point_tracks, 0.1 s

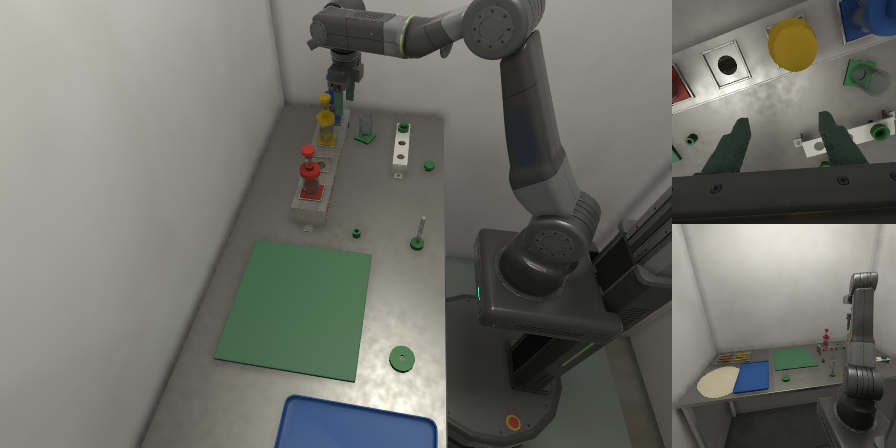R 23 -324 1015, 2 62 78, 40 -72 57, 64. Base. Camera 824, -2 -62 -78
0: (343.8, 59.2, 0.921)
1: (337.5, 110.9, 0.991)
2: (349.6, 93.9, 1.039)
base: (0.000, 0.000, 0.000)

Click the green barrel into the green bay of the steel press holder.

0: (354.3, 55.7, 0.972)
1: (346.4, 104.8, 1.043)
2: (359.9, 89.5, 1.088)
